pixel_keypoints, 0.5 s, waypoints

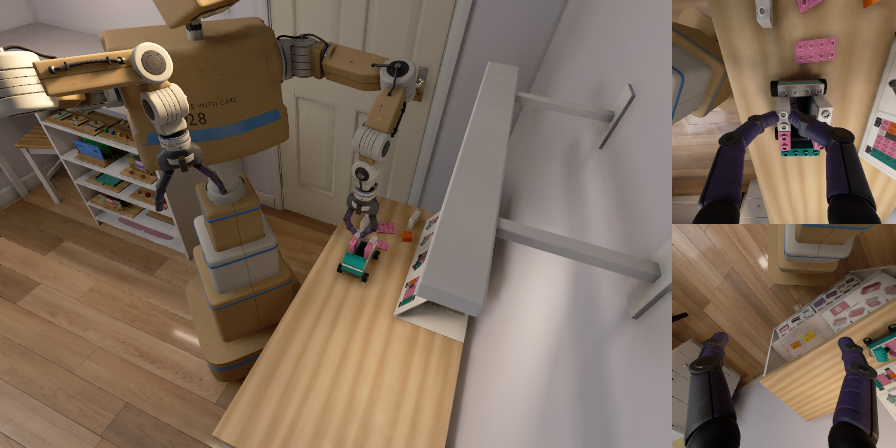R -342 -62 874, -5 72 70, 89 -29 36, 126, tips 0 -74 146, 0 74 147. L 68 24 1101, -6 71 70, 91 33 -26, 9, tips 0 13 145, 0 -13 146. Base. Camera 1660, 5 -72 -70

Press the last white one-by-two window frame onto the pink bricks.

R344396500324472500387448500i500500500 L525468505524514505518510503t500479489i500533481 B500500500
